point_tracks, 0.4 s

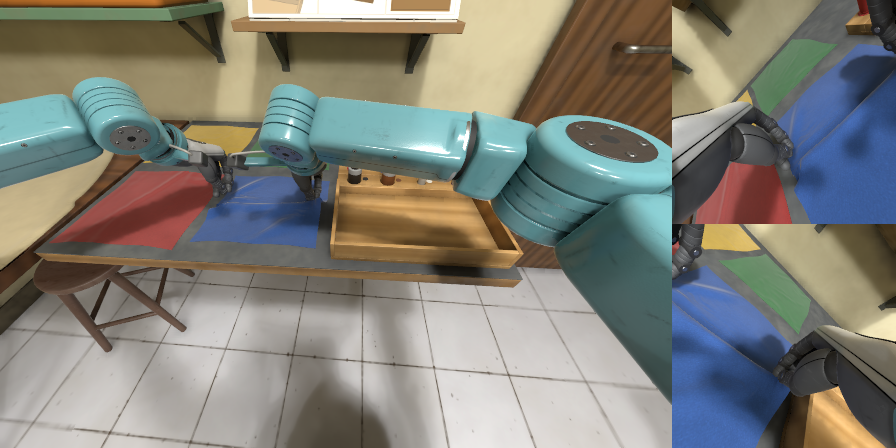R -54 -54 487, 0 70 72, 11 -71 69, 0, tips 13 55 119, 21 57 124, 4 60 123. L -248 -71 503, -1 70 72, -12 71 -69, 0, tips 15 -54 122, 21 -61 124, 5 -39 122. Base. Head 4 46. Camera 353, 0 -69 -72
0: (303.6, 143.8, 0.401)
1: (308.5, 200.5, 0.480)
2: (310.2, 194.5, 0.494)
3: (0.013, 0.055, 0.119)
4: (0.021, 0.057, 0.124)
5: (0.004, 0.060, 0.123)
10: (198.2, 137.3, 0.417)
11: (219.2, 193.1, 0.496)
12: (223.4, 187.5, 0.510)
13: (0.015, -0.054, 0.122)
14: (0.021, -0.061, 0.124)
15: (0.005, -0.039, 0.122)
base: (0.000, 0.000, 0.000)
head: (0.071, 0.804)

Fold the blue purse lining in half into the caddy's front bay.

0: (302.5, 133.7, 0.388)
1: (307.7, 193.7, 0.467)
2: (309.5, 187.7, 0.481)
3: (0.018, 0.067, 0.113)
4: (0.020, 0.043, 0.118)
5: (0.004, 0.058, 0.122)
10: (194.0, 127.4, 0.404)
11: (216.2, 186.3, 0.483)
12: (220.6, 180.7, 0.497)
13: (0.016, -0.056, 0.118)
14: (0.021, -0.057, 0.123)
15: (0.005, -0.046, 0.123)
head: (0.070, 0.804)
